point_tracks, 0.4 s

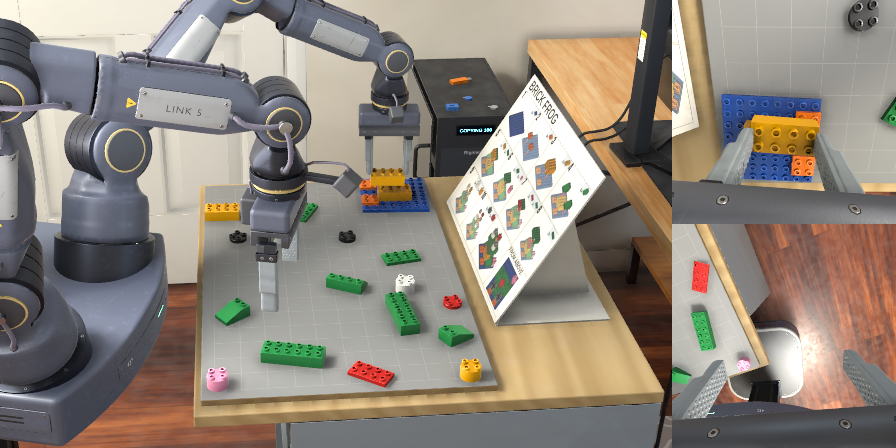R -69 65 1405, -1 87 49, -17 48 -86, 110. L 97 -107 2107, -1 88 48, -100 0 -1, 57. Base. Camera 1031, 1 -87 -49
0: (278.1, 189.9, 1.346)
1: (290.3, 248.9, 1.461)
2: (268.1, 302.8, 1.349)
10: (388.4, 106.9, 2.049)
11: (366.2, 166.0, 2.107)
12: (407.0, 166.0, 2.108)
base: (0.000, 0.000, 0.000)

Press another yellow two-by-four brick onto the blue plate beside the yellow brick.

0: (278.3, 189.8, 1.346)
1: (290.4, 248.8, 1.461)
2: (268.1, 302.7, 1.349)
10: (394.4, 101.8, 2.104)
11: (375.3, 159.5, 2.162)
12: (409.8, 159.0, 2.164)
